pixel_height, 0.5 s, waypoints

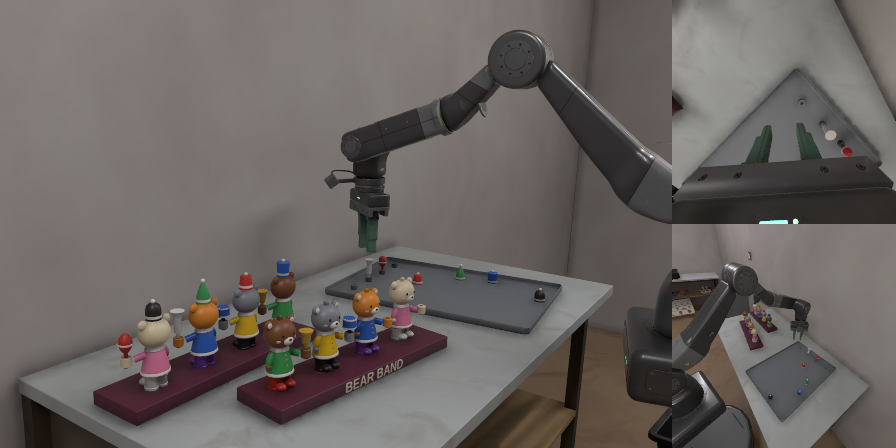R 77 338 1388, 0 100 -1, -35 1 94, 34. Base. Camera 458, 0 21 98, 100 -2 0

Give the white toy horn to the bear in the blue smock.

R369246089500500500500 B500500500
